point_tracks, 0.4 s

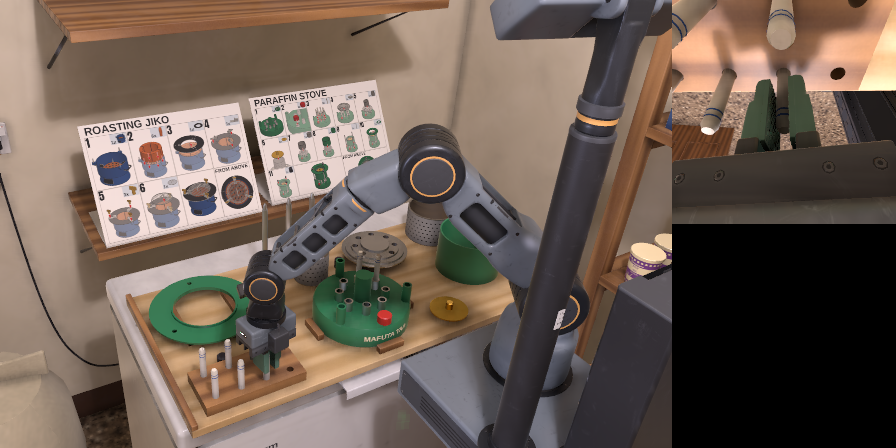R -128 250 1204, -5 85 52, 76 -30 58, 11. Base. Camera 925, 5 -86 -52
0: (265.2, 307.8, 1.142)
1: (258.3, 362.9, 1.195)
2: (272.3, 355.7, 1.213)
base: (0.000, 0.000, 0.000)

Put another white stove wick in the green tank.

0: (265.4, 301.4, 1.135)
1: (259.3, 356.7, 1.189)
2: (271.6, 350.5, 1.205)
